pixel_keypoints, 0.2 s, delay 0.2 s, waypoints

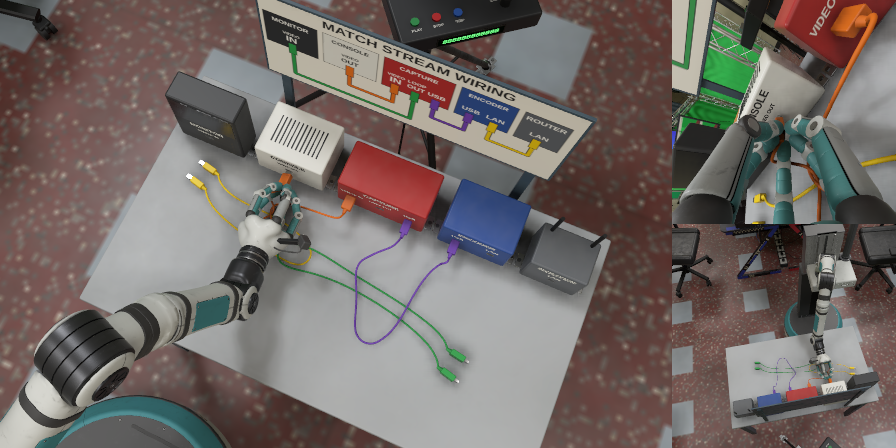R -108 -62 1437, 31 -80 52, -49 33 81, 13, tips 0 -15 146, 14 -5 146, 8 12 147, -9 12 146, -14 -4 146. Base. Camera 1403, 0 -30 -95

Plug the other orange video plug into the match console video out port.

R424521498450449502442455498t500500500i500500500m500500500r500497499l501505499 B500499500
